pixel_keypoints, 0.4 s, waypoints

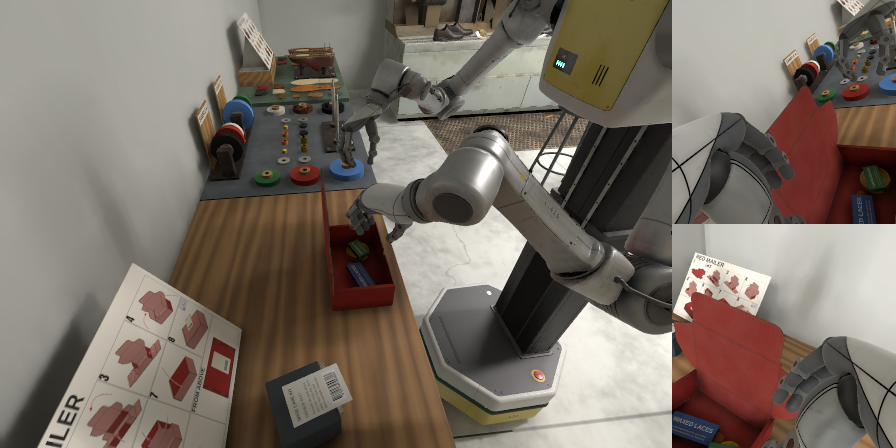R 68 -172 882, 10 95 29, -95 17 -25, 36, tips 14 25 134, 25 76 135, 7 77 135, -12 78 131. L 84 9 627, -1 59 81, 78 51 -36, 35, tips 14 -25 134, 24 -77 135, 7 -77 135, -12 -77 131. Base. Camera 715, -2 -76 -65

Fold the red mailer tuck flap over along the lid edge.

R502323506519389462494392466t500500500i500500500m500499500r500500500 L526434448538488488506479466t500500500i500500500m500500500r500500500 B500500500
